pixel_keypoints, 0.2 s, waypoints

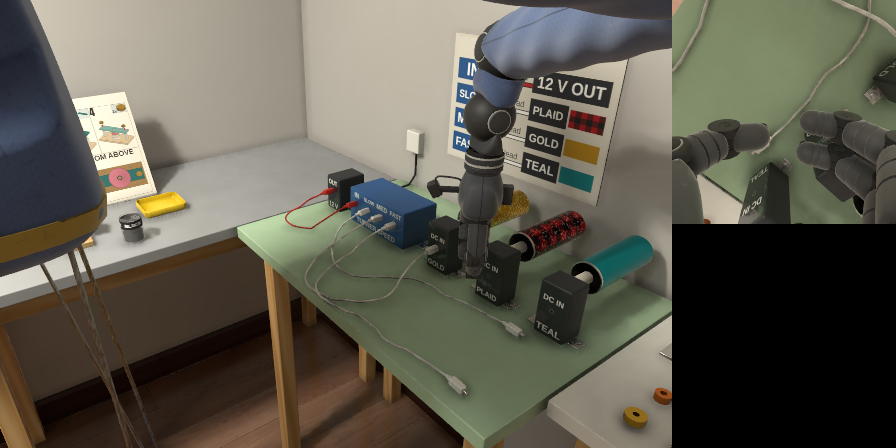R 236 72 915, 2 89 45, 22 -45 87, 24, tips 0 -24 158, 15 22 160, -15 22 160. Base. Camera 586, -2 -89 -45

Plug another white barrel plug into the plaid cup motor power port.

R670484472658588478664572470t500499501i500500500m500500500 B500500500
